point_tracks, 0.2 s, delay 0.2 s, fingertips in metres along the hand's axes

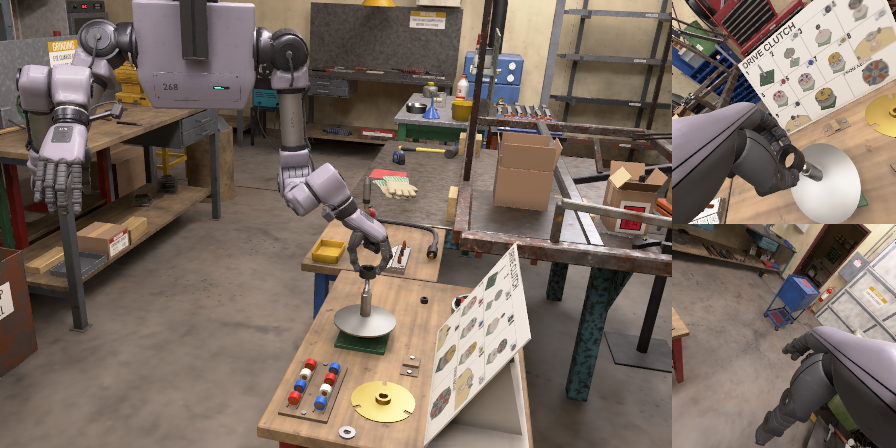R -488 -50 1127, -4 93 36, 14 36 -92, 96, tips 15 -12 123, 26 105 124, 5 106 125, -16 106 122, -40 102 103. L 74 101 1377, -4 93 36, -100 -6 4, 32, tips 15 -23 124, 23 -71 125, 5 -70 125, -12 -42 56, -28 -39 51. Base. Camera 778, 4 -93 -36
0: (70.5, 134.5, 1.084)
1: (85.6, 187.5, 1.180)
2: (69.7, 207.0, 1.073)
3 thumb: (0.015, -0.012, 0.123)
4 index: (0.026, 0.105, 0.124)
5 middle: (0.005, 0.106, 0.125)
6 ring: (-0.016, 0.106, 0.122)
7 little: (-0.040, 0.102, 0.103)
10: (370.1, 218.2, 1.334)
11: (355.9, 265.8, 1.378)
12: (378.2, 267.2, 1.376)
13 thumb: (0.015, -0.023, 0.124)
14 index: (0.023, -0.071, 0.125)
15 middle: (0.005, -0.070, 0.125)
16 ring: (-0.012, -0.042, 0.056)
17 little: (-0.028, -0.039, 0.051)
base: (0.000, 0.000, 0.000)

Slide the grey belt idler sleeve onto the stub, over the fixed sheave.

0: (70.5, 134.5, 1.083)
1: (85.7, 187.4, 1.180)
2: (69.8, 207.0, 1.073)
10: (370.3, 221.6, 1.337)
11: (359.3, 269.2, 1.380)
12: (375.2, 270.2, 1.379)
13 thumb: (0.017, -0.044, 0.118)
14 index: (0.022, -0.060, 0.123)
15 middle: (0.005, -0.058, 0.121)
16 ring: (-0.011, -0.041, 0.057)
17 little: (-0.027, -0.039, 0.052)
